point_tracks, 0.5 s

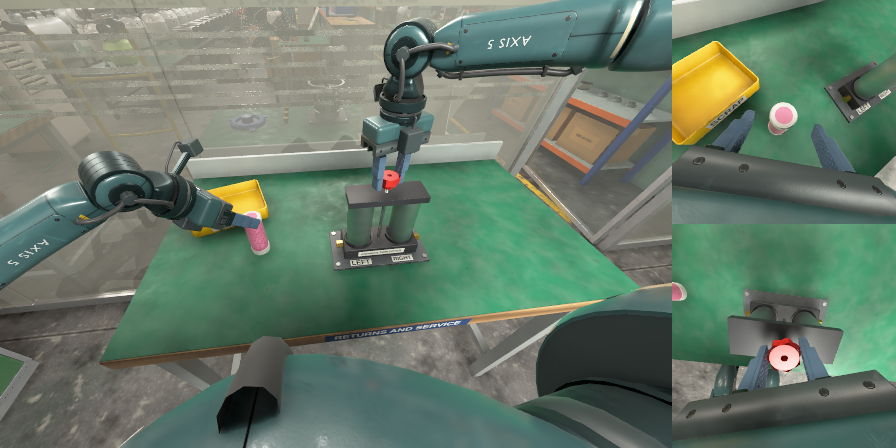R 102 -86 468, 0 71 70, 89 -32 32, 41. L -202 -20 498, 37 16 91, 83 39 -40, 80. Base. Head -14 45. Camera 470, 0 -71 -70
0: (398.5, 115.8, 0.384)
1: (374.2, 183.1, 0.458)
2: (399.7, 174.8, 0.478)
10: (182.5, 198.6, 0.388)
11: (254.2, 223.0, 0.477)
12: (222.2, 204.8, 0.518)
base: (0.000, 0.000, 0.000)
head: (-0.245, 0.782)

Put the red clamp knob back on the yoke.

0: (397.9, 120.6, 0.389)
1: (376.6, 185.5, 0.466)
2: (396.7, 178.8, 0.482)
10: (182.5, 198.6, 0.388)
11: (254.2, 222.9, 0.477)
12: (222.2, 204.7, 0.518)
